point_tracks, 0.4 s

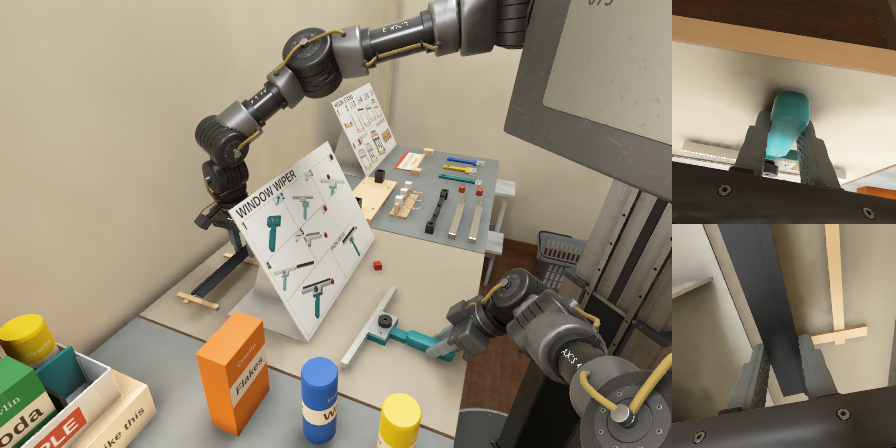R -218 62 930, 6 82 57, -92 -17 35, 28. L 193 234 745, -51 56 65, -48 44 -76, 25. Base. Camera 594, 2 -86 -51
0: (233.7, 206.8, 0.861)
1: (252.8, 250.9, 0.921)
2: (236.0, 246.9, 0.938)
10: (482.4, 319.8, 0.667)
11: (431.8, 352.9, 0.728)
12: (438.6, 337.0, 0.762)
base: (0.000, 0.000, 0.000)

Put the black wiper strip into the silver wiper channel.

0: (221.7, 163.8, 0.808)
1: (233.6, 214.7, 0.866)
2: (226.4, 212.8, 0.873)
10: (482.8, 320.0, 0.667)
11: (433.8, 348.7, 0.737)
12: (437.0, 341.1, 0.753)
